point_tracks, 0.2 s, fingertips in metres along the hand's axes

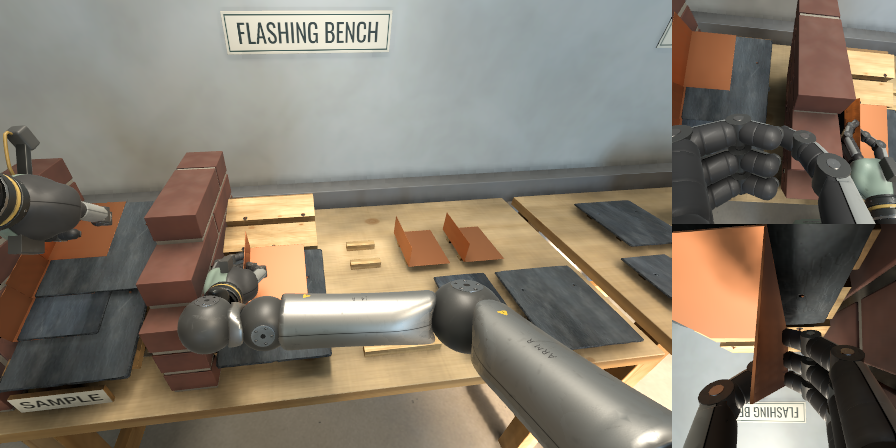R -192 91 671, -6 -21 98, -100 8 -5, 0, tips 0 -8 144, 23 6 146, 0 5 145, -23 5 145. L -363 -6 480, -8 11 99, 99 -8 9, 0, tips 0 0 145, 23 -11 108, 0 -11 108, -23 -11 108. Base. Head -10 35. Camera 666, 0 -81 -58
0: (228.7, 289.9, 0.553)
1: (248.5, 266.0, 0.671)
2: (238.9, 266.9, 0.670)
3 thumb: (0.000, -0.008, 0.144)
4 index: (0.023, 0.006, 0.146)
5 middle: (0.000, 0.005, 0.145)
6 ring: (-0.023, 0.005, 0.145)
10: (23.1, 205.8, 0.361)
11: (100.9, 218.3, 0.481)
12: (86.9, 219.3, 0.479)
13 thumb: (0.000, 0.000, 0.145)
14 index: (0.023, -0.011, 0.108)
15 middle: (0.000, -0.011, 0.108)
16 ring: (-0.023, -0.011, 0.108)
base: (0.000, 0.000, 0.000)
head: (-0.179, 0.619)

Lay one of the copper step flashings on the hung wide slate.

0: (229.4, 292.8, 0.563)
1: (249.3, 268.7, 0.681)
2: (239.8, 269.6, 0.680)
3 thumb: (0.000, 0.012, 0.132)
4 index: (0.023, -0.008, 0.139)
5 middle: (0.000, -0.004, 0.141)
6 ring: (-0.023, -0.003, 0.142)
10: (22.9, 206.0, 0.362)
11: (101.0, 218.3, 0.481)
12: (86.6, 219.4, 0.480)
13 thumb: (0.000, 0.001, 0.146)
14 index: (0.023, -0.011, 0.109)
15 middle: (0.000, -0.011, 0.109)
16 ring: (-0.023, -0.011, 0.109)
head: (-0.178, 0.620)
